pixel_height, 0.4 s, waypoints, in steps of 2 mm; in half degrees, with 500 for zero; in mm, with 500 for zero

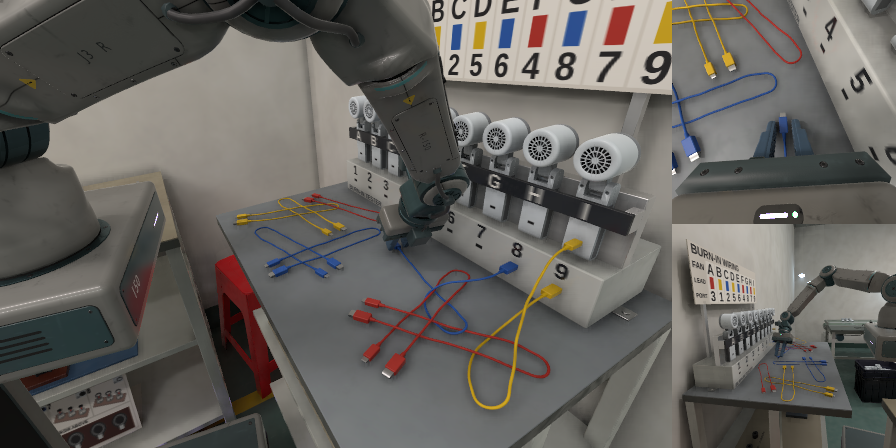R 101 358 587, -15 82 55, 96 0 26, 22. Camera 1173, -3 46 88, 100 7 0

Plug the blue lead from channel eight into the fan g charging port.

R397242407500500500481
